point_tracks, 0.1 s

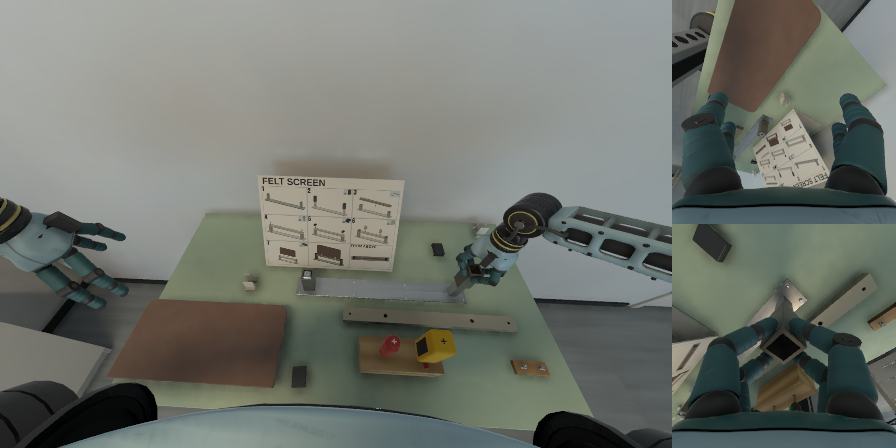R 357 124 582, -1 64 77, 66 58 -47, 10, tips 19 -14 129, 19 13 129, -19 12 129, -19 -13 129. L -415 77 408, 15 54 83, -54 -66 53, 112, tips 19 66 131, 19 -66 131, -19 -66 131, -19 66 131. Base. Camera 679, 0 -63 -78
0: (499.1, 244.7, 0.489)
1: (467.0, 266.7, 0.589)
2: (477.9, 274.6, 0.575)
3: (0.019, -0.014, 0.129)
4: (0.019, 0.013, 0.129)
5: (-0.019, 0.012, 0.129)
6: (-0.019, -0.013, 0.129)
10: (21.2, 231.9, 0.309)
11: (107.4, 240.1, 0.443)
12: (107.2, 295.4, 0.373)
13: (0.019, 0.066, 0.131)
14: (0.019, -0.066, 0.131)
15: (-0.019, -0.066, 0.131)
16: (-0.019, 0.066, 0.131)
base: (0.000, 0.000, 0.000)

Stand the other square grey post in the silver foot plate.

0: (499.3, 244.8, 0.489)
1: (468.8, 268.0, 0.586)
2: (476.1, 273.3, 0.577)
3: (0.019, 0.003, 0.120)
4: (0.020, -0.016, 0.110)
5: (-0.017, -0.014, 0.115)
6: (-0.017, 0.015, 0.114)
10: (20.8, 232.1, 0.309)
11: (107.2, 240.2, 0.443)
12: (107.1, 295.5, 0.373)
